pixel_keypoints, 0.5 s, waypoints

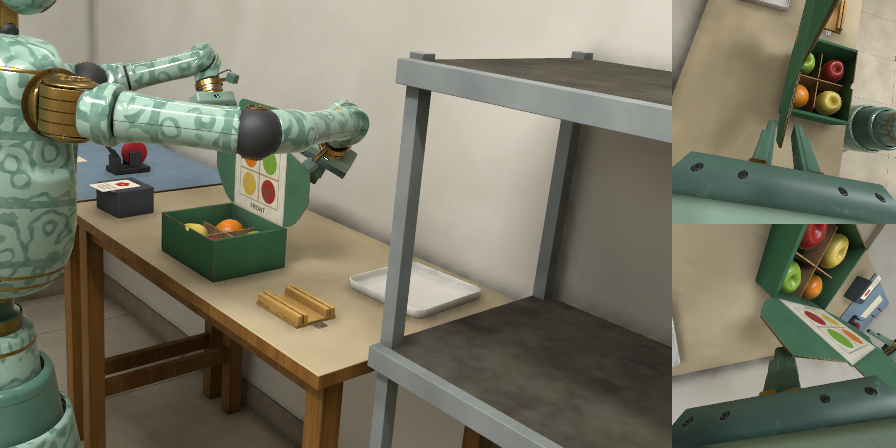R -49 -105 1774, -33 48 81, -86 -52 -5, 0. L -288 -212 2003, 23 97 -8, -76 13 -64, 22. Base. Camera 1472, 8 -95 -30

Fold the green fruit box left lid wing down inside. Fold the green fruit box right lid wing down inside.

R493383503478431502471424502 L375305499382373503389372496 B500500500
